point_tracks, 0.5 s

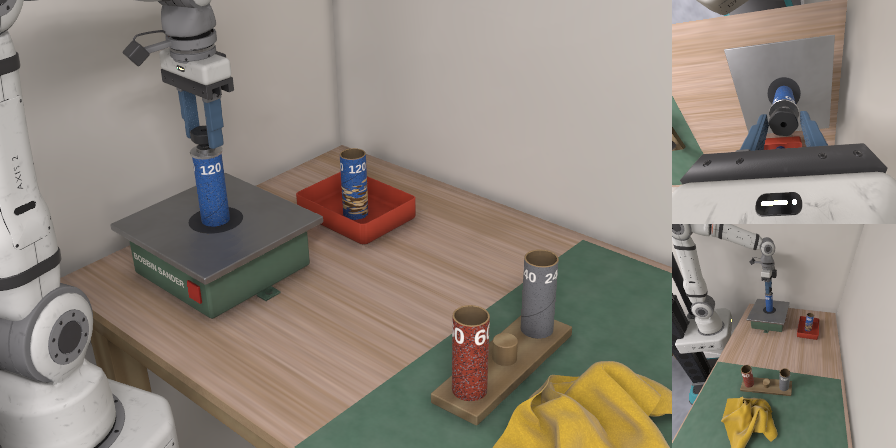R -193 -132 1340, 5 87 49, -69 -32 65, 46. Camera 773, -6 -87 -50
0: (192.6, 53.7, 1.282)
1: (216.6, 138.7, 1.319)
2: (189.9, 127.0, 1.362)

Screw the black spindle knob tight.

0: (192.4, 53.6, 1.283)
1: (213.8, 136.2, 1.327)
2: (192.2, 129.0, 1.355)
